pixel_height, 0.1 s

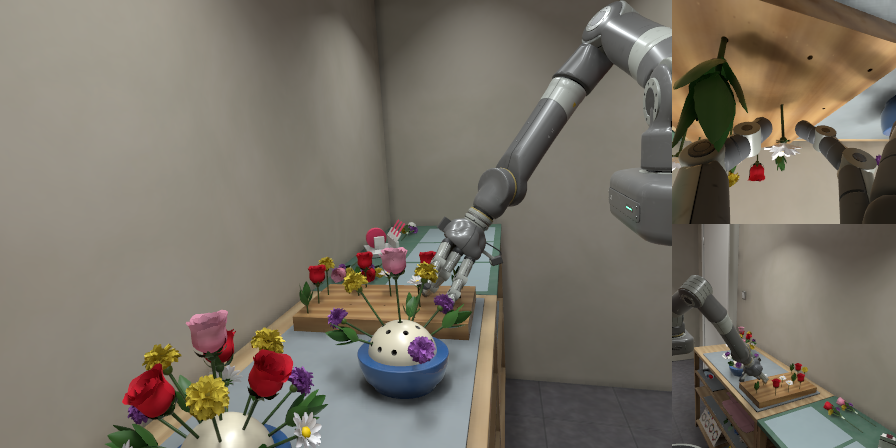R 184 332 1040, -65 76 -3, -8 -11 -99, 26, tips 0 -26 176, 30 123 159, 0 23 178, -30 125 156. Base. Camera 426, -1 16 99, 100 9 0

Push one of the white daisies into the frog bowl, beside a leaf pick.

R423287088500500500493t500504498i500501499m500494498r500498502 B500500500
